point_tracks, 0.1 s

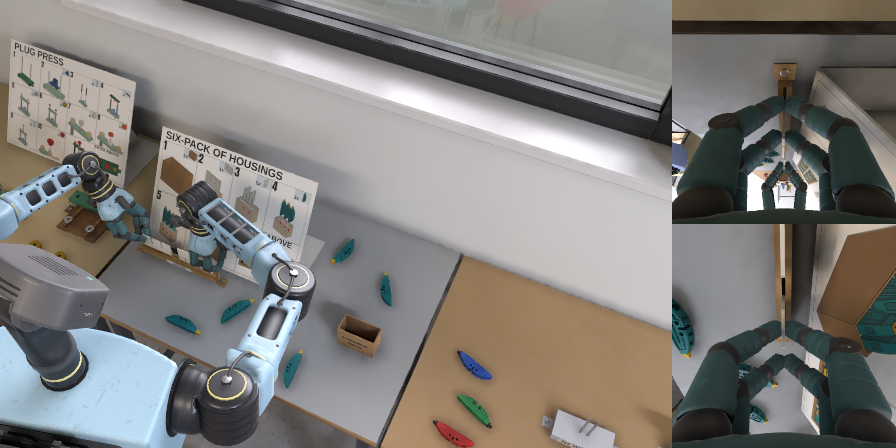R -297 93 1506, -2 64 76, 43 -68 59, 0, tips 19 -8 131, 19 7 131, -19 6 131, -19 -6 131. L -488 27 1566, 43 72 54, 44 -69 57, 0, tips 19 8 131, 19 -7 132, -19 -9 131, -19 8 131. Base. Camera 1290, 2 -64 -77
0: (203.5, 230.1, 1.414)
1: (208.2, 265.0, 1.500)
2: (212.8, 259.0, 1.512)
3: (0.019, -0.008, 0.131)
4: (0.019, 0.007, 0.131)
5: (-0.019, 0.006, 0.131)
6: (-0.019, -0.006, 0.131)
10: (108.5, 197.9, 1.501)
11: (141.2, 230.9, 1.572)
12: (136.2, 236.6, 1.560)
13: (0.019, 0.008, 0.131)
14: (0.019, -0.007, 0.132)
15: (-0.019, -0.009, 0.131)
16: (-0.019, 0.008, 0.131)
base: (0.000, 0.000, 0.000)

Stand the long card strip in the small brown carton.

0: (203.2, 226.2, 1.403)
1: (207.9, 261.6, 1.489)
2: (212.6, 255.6, 1.501)
3: (0.019, 0.000, 0.127)
4: (0.019, -0.006, 0.124)
5: (-0.019, -0.006, 0.125)
6: (-0.019, 0.006, 0.125)
10: (107.3, 193.7, 1.490)
11: (140.2, 227.1, 1.561)
12: (135.2, 232.8, 1.549)
13: (0.019, 0.004, 0.130)
14: (0.019, 0.000, 0.128)
15: (-0.019, 0.000, 0.128)
16: (-0.019, -0.001, 0.128)
